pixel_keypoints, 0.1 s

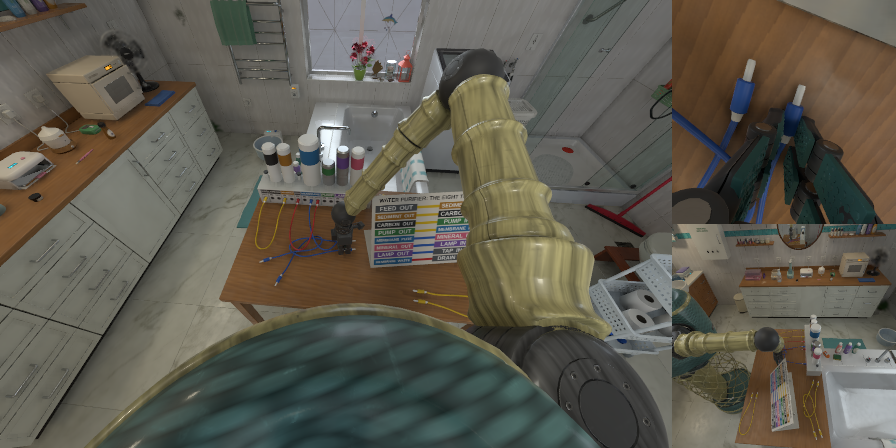R 34 105 989, 3 61 79, 12 78 -61, 12. Base. Head -18 52. Camera 1662, 0 -62 -79

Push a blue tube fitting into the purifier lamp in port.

R507510496506532493508537500 B500500500
